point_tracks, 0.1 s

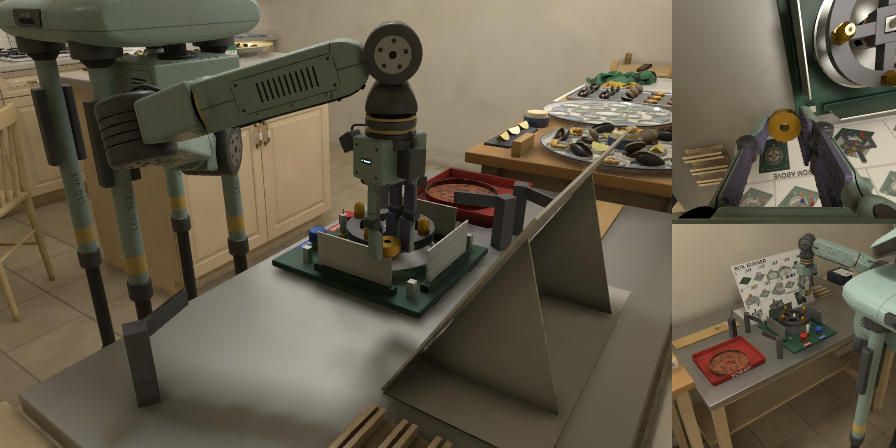R 71 22 728, 2 92 40, 75 -27 60, 35. Base. Camera 445, -2 -92 -40
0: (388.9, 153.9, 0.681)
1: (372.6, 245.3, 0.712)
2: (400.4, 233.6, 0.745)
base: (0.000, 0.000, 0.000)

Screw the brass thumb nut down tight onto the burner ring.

0: (389.9, 141.6, 0.729)
1: (377.5, 227.2, 0.761)
2: (398.1, 217.7, 0.792)
